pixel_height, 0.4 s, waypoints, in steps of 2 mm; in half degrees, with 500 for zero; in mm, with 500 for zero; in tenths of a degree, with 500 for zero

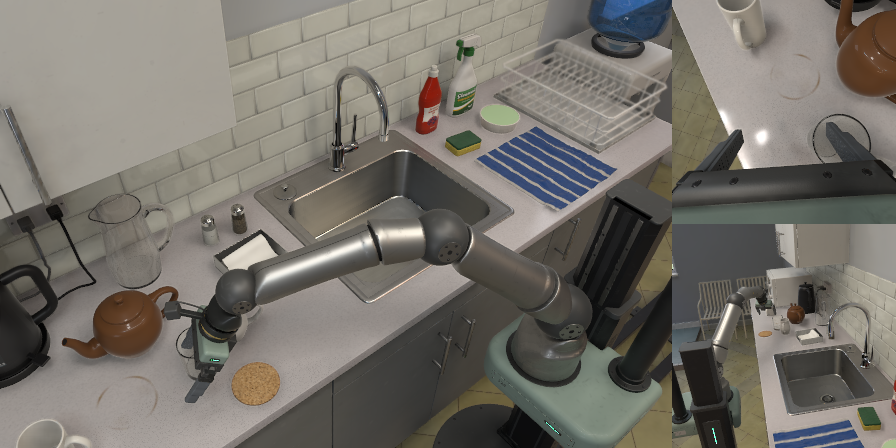R -270 958 624, -49 87 -12, -24 0 97, 110. Base. Camera 1983, 0 68 73, 100 -1 0

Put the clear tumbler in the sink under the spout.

R203328511500456500500 B500500500
